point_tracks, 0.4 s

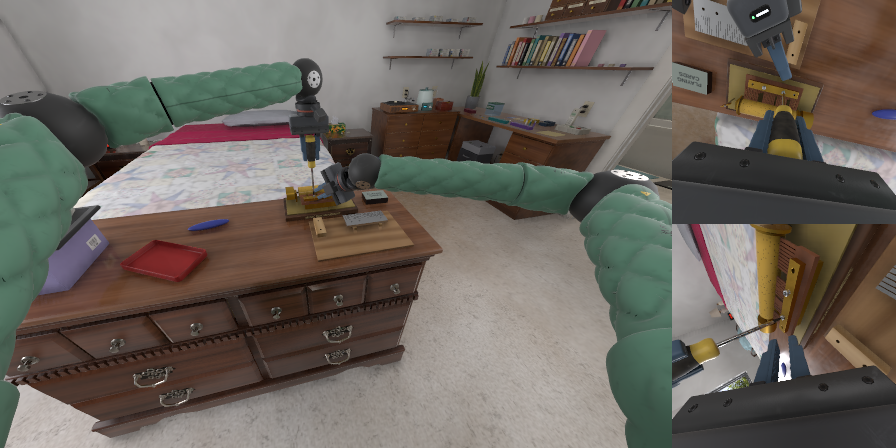R -52 -103 737, -61 15 77, 44 88 17, 14. L -80 -217 717, 0 81 59, -97 15 -21, 29. Base. Head -6 35. Camera 461, 0 -81 -58
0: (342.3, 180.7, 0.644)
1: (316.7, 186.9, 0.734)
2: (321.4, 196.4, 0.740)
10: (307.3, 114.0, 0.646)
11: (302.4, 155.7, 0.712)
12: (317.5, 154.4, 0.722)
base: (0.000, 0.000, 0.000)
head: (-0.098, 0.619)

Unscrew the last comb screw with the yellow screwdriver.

0: (342.4, 180.7, 0.644)
1: (316.7, 187.0, 0.734)
2: (321.4, 196.4, 0.740)
10: (307.8, 117.2, 0.652)
11: (307.5, 157.4, 0.724)
12: (313.4, 157.8, 0.721)
